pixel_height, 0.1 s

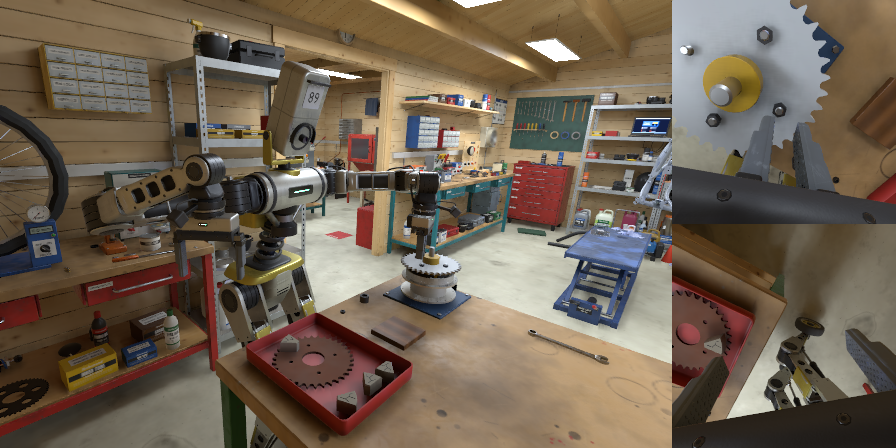R -248 288 675, 0 100 0, -100 0 7, 110. L 258 341 974, 0 100 0, -40 0 -92, 19. Base. Camera 500, 1 26 97, 100 -3 0

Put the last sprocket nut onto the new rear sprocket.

R211271211 L410254157500446500500 B500500500
